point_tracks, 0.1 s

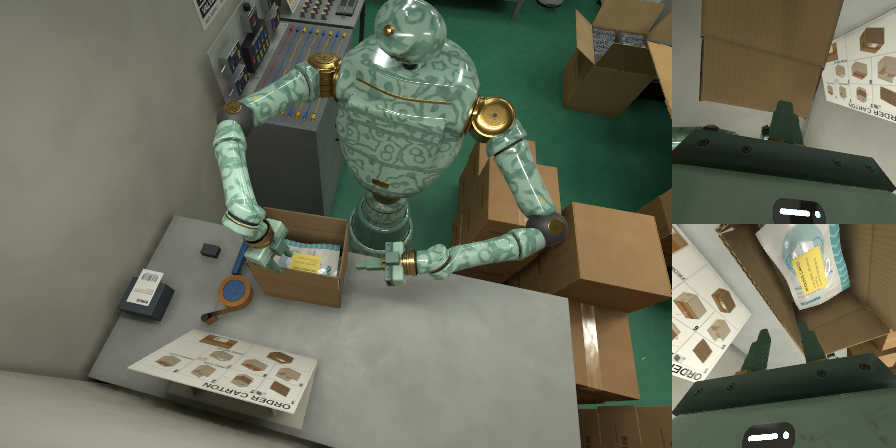R -139 99 901, 28 55 79, 42 -81 41, 40. L 68 114 953, -95 8 32, -9 87 -49, 0. Base. Camera 1148, -2 -49 -87
0: (261.5, 237.0, 0.807)
1: (276.5, 270.4, 0.889)
2: (287.5, 251.0, 0.914)
10: (402.9, 262.4, 0.915)
11: (359.2, 267.5, 0.948)
12: (359.6, 260.8, 0.958)
base: (0.000, 0.000, 0.000)

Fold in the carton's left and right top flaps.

0: (263.9, 241.3, 0.809)
1: (282.7, 274.9, 0.886)
2: (289.3, 254.4, 0.916)
10: (403.0, 262.4, 0.915)
11: (359.2, 267.5, 0.948)
12: (359.6, 260.7, 0.958)
